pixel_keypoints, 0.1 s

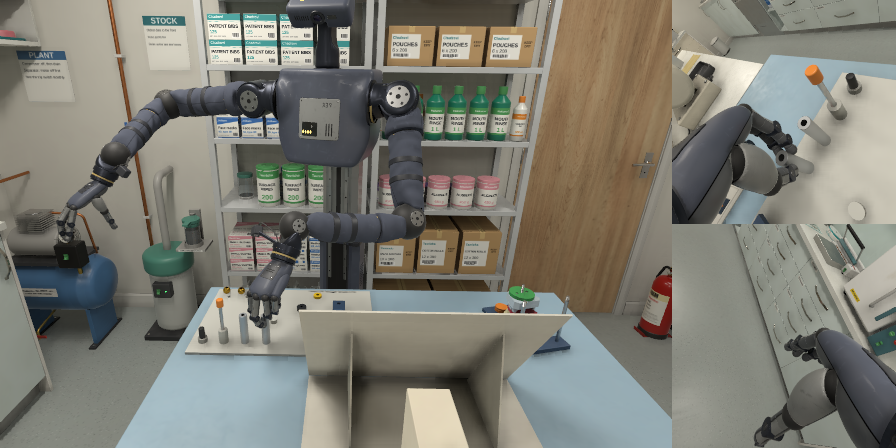R -680 19 1108, -1 93 36, -70 25 -67, 96, tips 15 -12 123, 21 106 124, 4 106 125, -13 107 122, -28 104 102. L -164 217 919, -1 93 36, 51 -31 80, 11, tips 15 -33 124, 24 -57 126, 6 -60 125, -10 -40 65, -22 -39 59. Base. Camera 615, 1 -93 -37

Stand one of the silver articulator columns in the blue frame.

Rt500500500 L425569499430635495425641504t502485495i498507497m500505497r500500498l501500498 B500500500
